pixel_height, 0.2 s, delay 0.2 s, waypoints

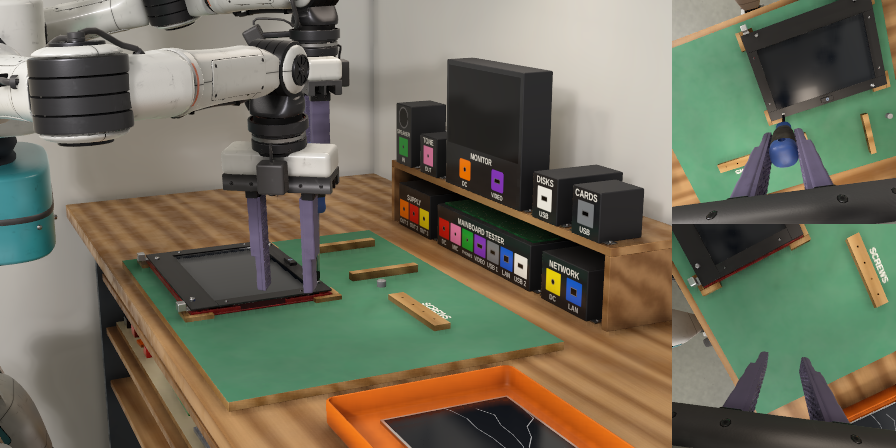R -66 380 1188, 2 99 10, 98 0 -22, 46. L -31 301 1430, 0 100 0, -21 0 98, 31. Base. Camera 489, 0 25 97, 100 2 0

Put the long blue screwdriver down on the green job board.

R269229149543467497500 L304163202497469510469 B500500499
